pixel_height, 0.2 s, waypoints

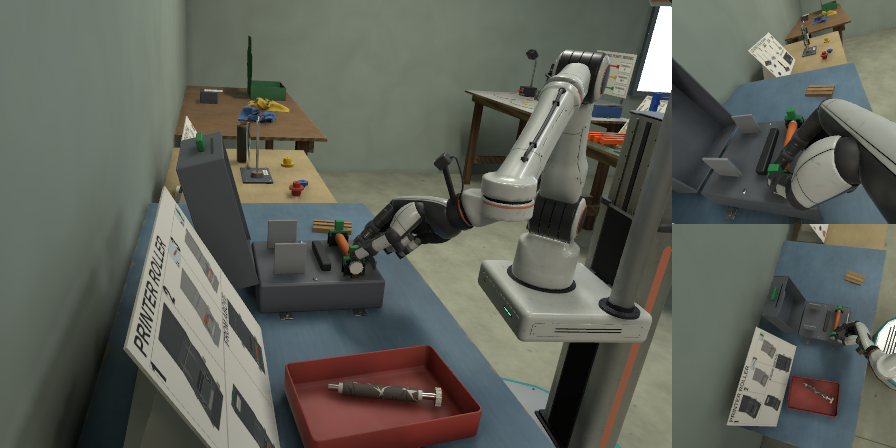R 76 417 931, -76 63 -17, -15 8 98, 0, tips 25 51 176, 24 77 178, 9 64 89, -15 61 80, -31 59 72. Camera 527, 3 37 93, 100 -7 0

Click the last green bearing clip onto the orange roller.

R357258093502500496500t501534486i506466483m500500500r500500500l501500500
